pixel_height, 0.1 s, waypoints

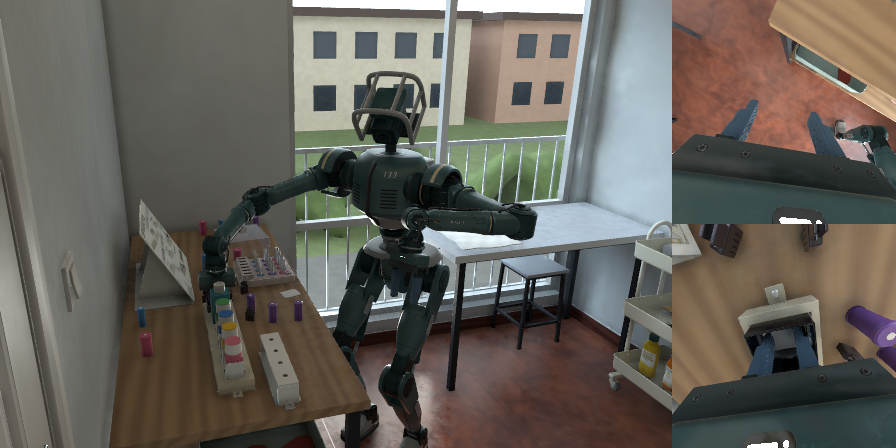R -369 819 1594, 0 100 -1, 95 0 30, 28. L 188 656 1347, -12 97 -23, -55 13 83, 70. Base. Camera 853, 0 32 95, 100 -1 0

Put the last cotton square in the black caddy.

R217306035 L403295198500499501500 B500499500
